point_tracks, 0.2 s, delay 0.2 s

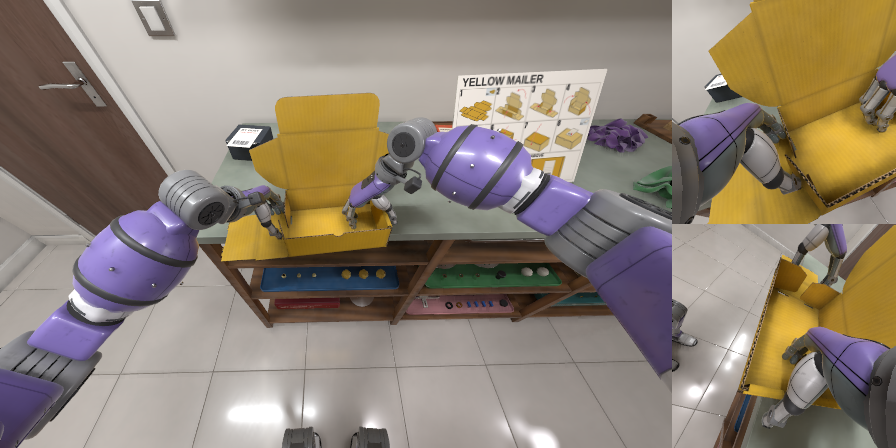R 89 -5 560, 28 65 70, -94 5 33, 85, tips 15 -6 124, 21 93 126, 4 94 125, -12 92 122. L -137 -6 542, 34 58 74, 8 77 -64, 64, tips 15 -8 125, 21 -86 126, 4 -87 125, -13 -87 122. Base. Head 0 50. Camera 1317, 0 -64 -77
0: (360.9, 183.8, 0.476)
1: (392.2, 219.9, 0.543)
2: (350.3, 222.2, 0.578)
3: (0.015, -0.006, 0.124)
4: (0.021, 0.093, 0.126)
5: (0.004, 0.094, 0.125)
6: (-0.012, 0.092, 0.122)
10: (247.1, 185.3, 0.453)
11: (276.9, 234.1, 0.515)
12: (279.8, 207.8, 0.568)
13: (0.015, -0.008, 0.125)
14: (0.021, -0.086, 0.126)
15: (0.004, -0.087, 0.125)
16: (-0.013, -0.087, 0.122)
base: (0.000, 0.000, 0.000)
head: (0.000, 0.874)

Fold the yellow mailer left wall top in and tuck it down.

0: (359.1, 188.3, 0.484)
1: (390.8, 222.9, 0.550)
2: (350.5, 225.6, 0.585)
3: (0.015, -0.001, 0.125)
4: (0.021, 0.096, 0.126)
5: (0.004, 0.096, 0.125)
10: (269.7, 183.1, 0.458)
11: (296.5, 232.1, 0.519)
12: (297.6, 205.7, 0.574)
13: (0.015, -0.007, 0.125)
14: (0.021, -0.087, 0.125)
